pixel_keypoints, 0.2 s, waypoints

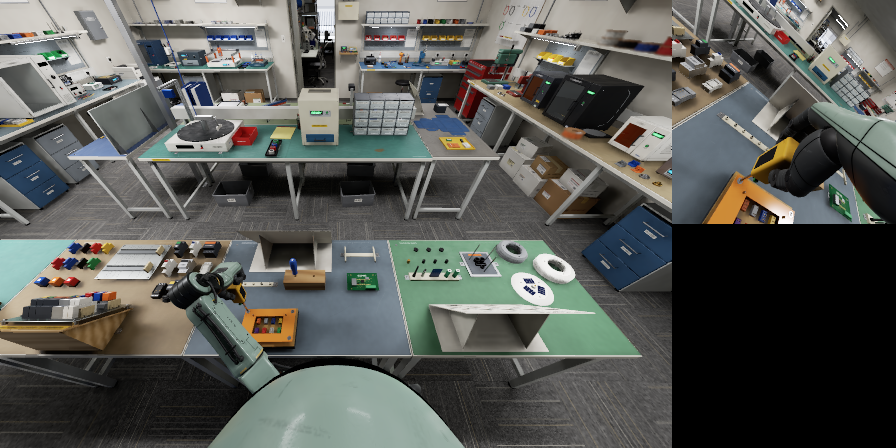R -364 230 802, 6 68 73, -2 -73 68, 36, tips 20 27 149, 31 81 150, 8 82 150, -13 52 67. Base. Head 0 45. Camera 983, 0 -71 -71

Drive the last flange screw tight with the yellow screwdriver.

R383568500397602507399586494t501527492i498487497m499486495r500500500 B500500500 E500500
